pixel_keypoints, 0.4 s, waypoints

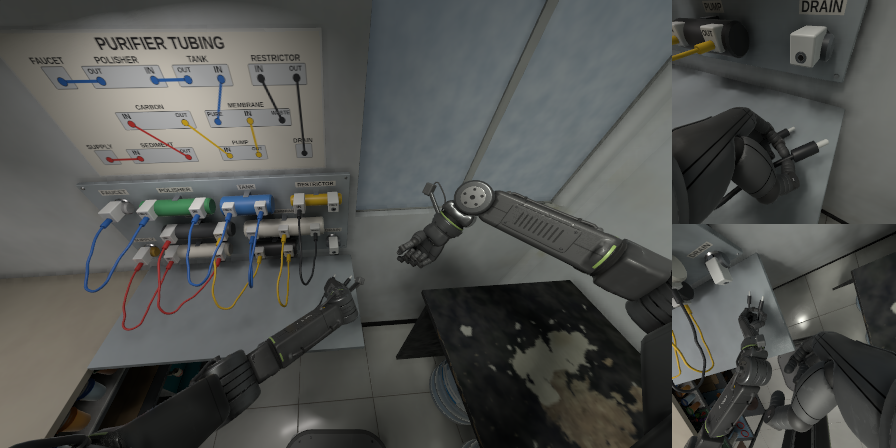R 142 79 521, -86 51 -8, 22 50 84, 14, tips 14 21 91, 14 58 91, 6 36 62, -9 34 55, -18 33 49. L 26 221 787, 44 30 85, 76 38 -52, 0, tips 15 -29 92, 16 -45 93, 6 -37 62, -8 -34 56, -18 -33 50. Base. Head 0 44. Camera 746, 0 -72 -69

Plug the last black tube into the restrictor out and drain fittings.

R608544546563560546563575542t500500500i500501500m500500500r500500500l500500500 L490588387523586365518584374t505471477i507525475m500500497r500500497l500500498 B500500500 E500500
